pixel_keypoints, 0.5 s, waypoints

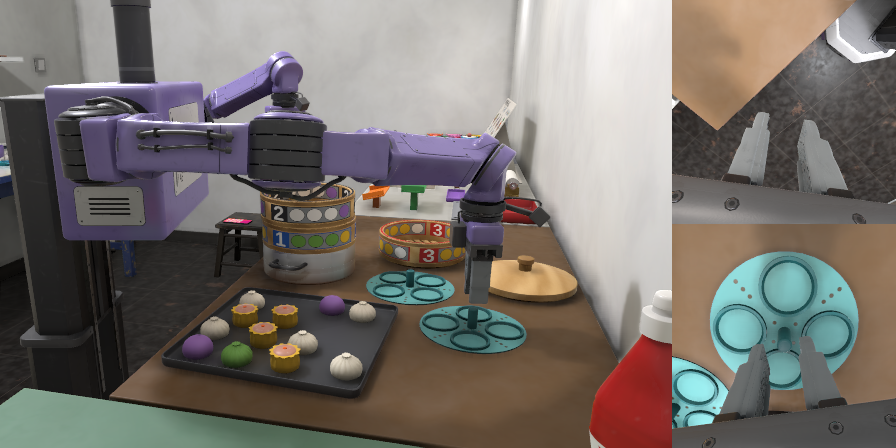R 228 109 905, 0 96 26, -3 26 -96, 30. L -129 -182 1446, 0 96 26, -92 11 -39, 29. Base. Camera 1303, 0 -96 -27

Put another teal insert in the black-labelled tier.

R640532512632626512638645513 L449324500 B500500500
